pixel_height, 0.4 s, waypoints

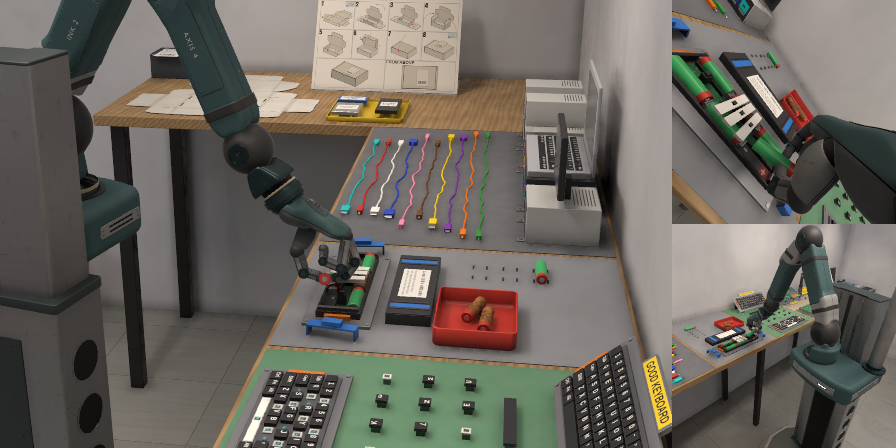R -15 631 1443, 0 98 -19, 99 -2 -11, 4, tips 19 33 106, 18 60 108, 6 44 63. Base. Camera 681, 0 35 94, 100 0 0

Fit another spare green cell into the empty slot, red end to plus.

R326300024498498501496t502521486i505478484m500500501 B500500500
